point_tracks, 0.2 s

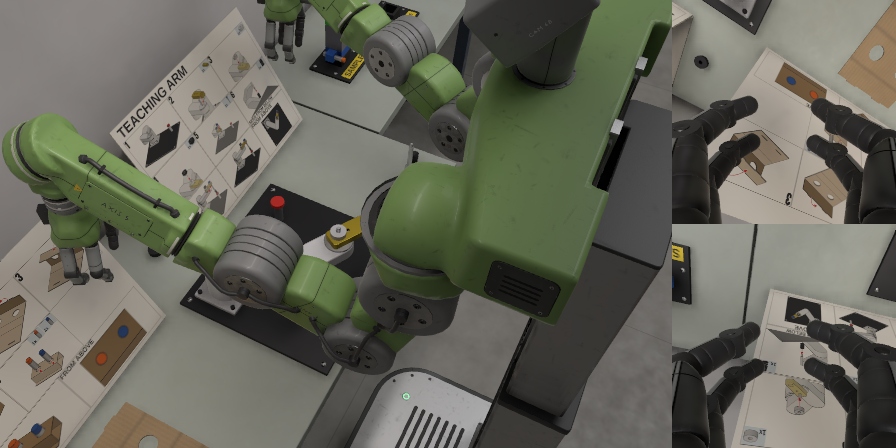R -102 -364 1440, -1 61 79, -22 77 -60, 38, tips 18 -27 146, 18 27 147, -18 26 146, -18 -26 147. L -370 55 1083, 0 59 80, 5 80 -59, 43, tips 18 29 146, 18 -30 147, -18 -29 147, -18 29 147. Base. Camera 1155, 0 -61 -80
0: (282.6, -3.3, 1.345)
1: (289.2, 38.5, 1.457)
2: (281.8, 55.7, 1.423)
3: (0.018, -0.027, 0.146)
4: (0.018, 0.027, 0.147)
5: (-0.018, 0.026, 0.146)
6: (-0.018, -0.026, 0.147)
10: (74.0, 211.4, 0.987)
11: (94.1, 275.4, 1.065)
12: (100.3, 241.7, 1.102)
13: (0.018, 0.029, 0.146)
14: (0.018, -0.030, 0.147)
15: (-0.018, -0.029, 0.147)
16: (-0.018, 0.029, 0.147)
base: (0.000, 0.000, 0.000)

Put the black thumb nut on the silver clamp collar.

0: (282.9, -3.4, 1.345)
1: (289.4, 38.4, 1.457)
2: (282.1, 55.7, 1.423)
5: (-0.018, 0.025, 0.146)
6: (-0.018, -0.026, 0.146)
10: (96.8, 197.4, 1.018)
11: (108.3, 259.0, 1.098)
12: (128.1, 227.9, 1.133)
14: (0.018, -0.030, 0.146)
